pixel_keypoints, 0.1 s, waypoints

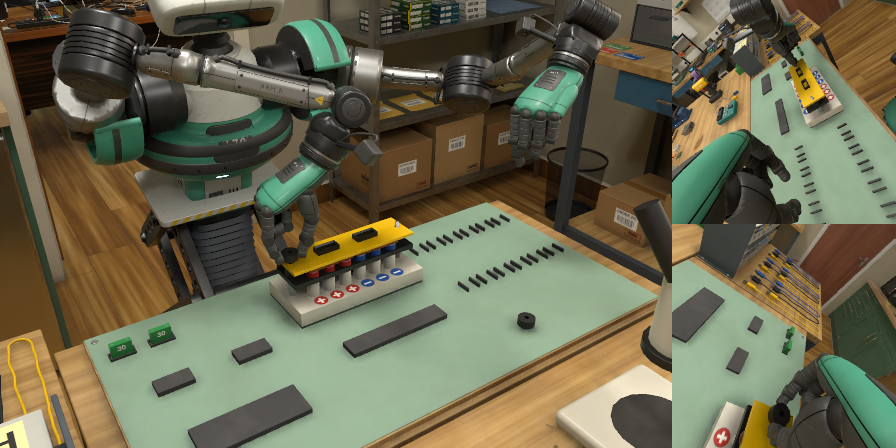R -66 40 932, 3 87 48, -92 21 -32, 9, tips 15 29 124, 17 62 126, 6 45 63, -10 42 56, -22 42 51. L 300 -109 1028, 3 87 49, 75 -35 57, 11, tips 15 -29 124, 16 -65 126, 6 -43 74, -10 -40 66, -22 -39 60. Base. Camera 1475, -3 -87 -49

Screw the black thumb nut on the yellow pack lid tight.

R447425500460538497446541503t505516496i502485495m500500500r500500500l501499501 L698283499696390500683399498t500500500i500502500m500500500r500500500l500499499 B500500500
